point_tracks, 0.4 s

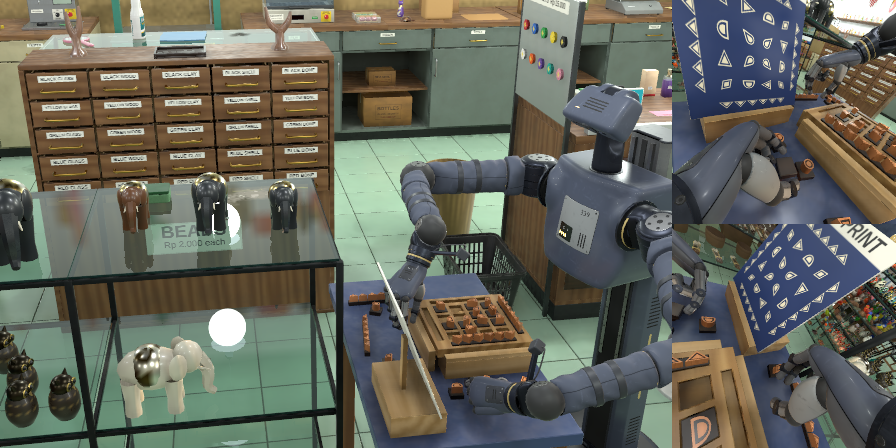R 168 229 1845, 1 92 40, -63 31 -71, 26, tips 15 26 124, 23 67 126, 6 67 126, -10 40 66, -21 39 60. L 322 352 1697, 15 21 97, 98 8 -17, 25, tips 15 -19 124, 15 -75 126, 6 -43 75, -10 -40 66, -21 -39 60. Camera 1828, 0 -91 -41
0: (408.6, 275.3, 1.797)
1: (412.5, 317.1, 1.861)
2: (401.3, 325.0, 1.829)
3: (0.015, 0.026, 0.124)
4: (0.023, 0.067, 0.126)
5: (0.006, 0.067, 0.126)
6: (-0.010, 0.040, 0.066)
7: (-0.021, 0.039, 0.060)
10: (487.1, 386.1, 1.581)
11: (495.7, 388.0, 1.693)
12: (474.2, 385.7, 1.700)
13: (0.015, -0.019, 0.124)
14: (0.015, -0.075, 0.126)
15: (0.006, -0.043, 0.075)
16: (-0.010, -0.040, 0.066)
17: (-0.021, -0.039, 0.060)

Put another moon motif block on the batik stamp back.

0: (408.6, 275.3, 1.797)
1: (412.6, 317.1, 1.862)
2: (401.3, 325.0, 1.829)
4: (0.023, 0.068, 0.126)
10: (486.9, 390.1, 1.584)
11: (495.3, 391.8, 1.696)
12: (474.0, 389.5, 1.704)
13: (0.015, -0.018, 0.124)
